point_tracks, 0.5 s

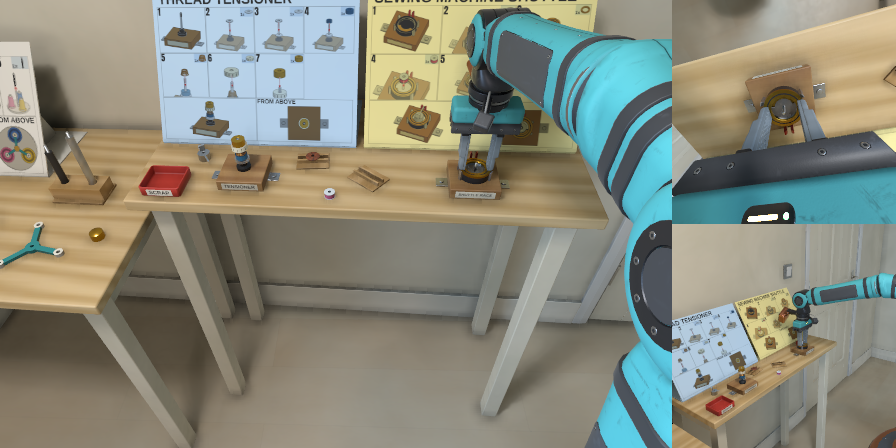R 253 -112 856, 4 72 69, -99 -4 11, 38. Camera 580, -5 -71 -70
0: (487.3, 101.2, 0.773)
1: (491.9, 161.2, 0.853)
2: (459.1, 160.4, 0.859)

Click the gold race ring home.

0: (487.9, 94.2, 0.764)
1: (492.5, 155.6, 0.844)
2: (459.3, 154.7, 0.850)
